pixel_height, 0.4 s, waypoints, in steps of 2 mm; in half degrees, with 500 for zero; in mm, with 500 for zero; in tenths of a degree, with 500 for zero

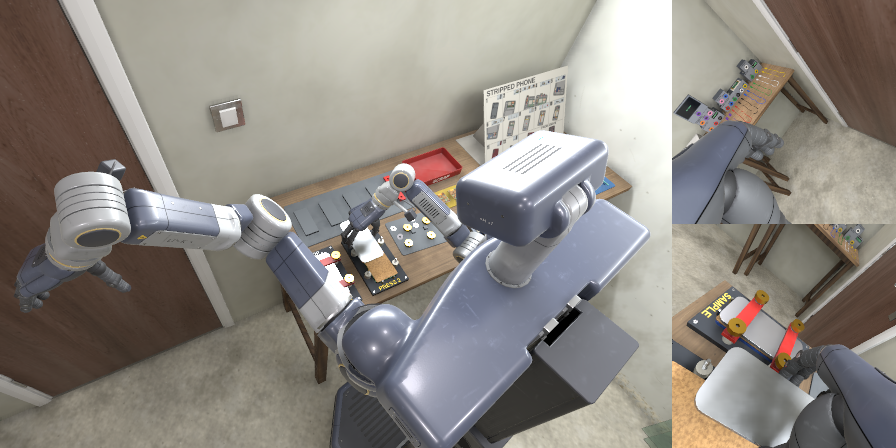R 118 972 677, 0 100 0, -90 0 -44, 71, tips 16 5 124, 24 91 126, 6 91 125, -10 42 57, -22 41 51. L -370 552 280, 0 100 0, 100 0 3, 96, tips 15 12 123, 21 -106 124, 4 -106 125, -13 -107 122, -28 -104 102. Base. Camera 1919, 3 80 60, 100 -4 0

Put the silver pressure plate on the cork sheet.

R374251457500499499485t500513500i499493501m500493500r500500500l501499500 L083286684 B500500500
